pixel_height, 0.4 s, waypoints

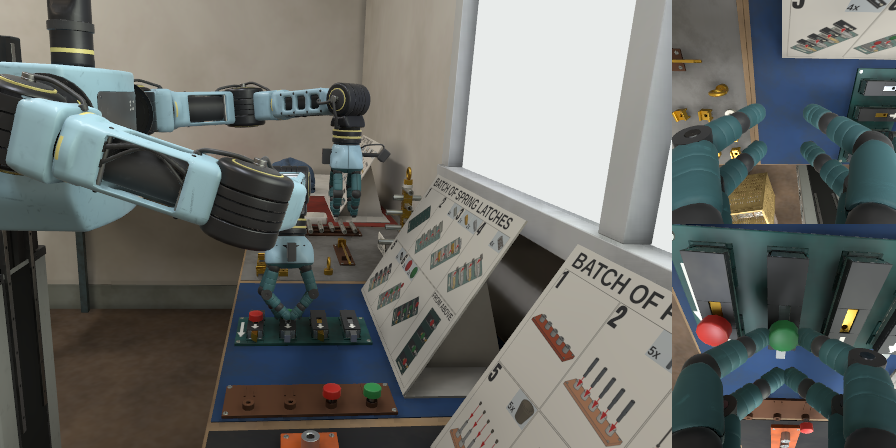R -65 368 856, 4 97 -24, 99 0 17, 18, tips 19 -17 130, 19 17 131, -19 6 127, -19 -6 127. L 26 229 1093, 0 100 -1, 10 -1 -99, 30, tips 19 23 131, 19 -23 131, -19 -23 131, -19 23 131. Base. Camera 419, 1 24 97, 100 -4 0

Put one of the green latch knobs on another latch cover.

R279310050500625500485t500513495i500477490m500491496r500509496 L343207189500500500501t500501500i500500500m500500500 B500500500
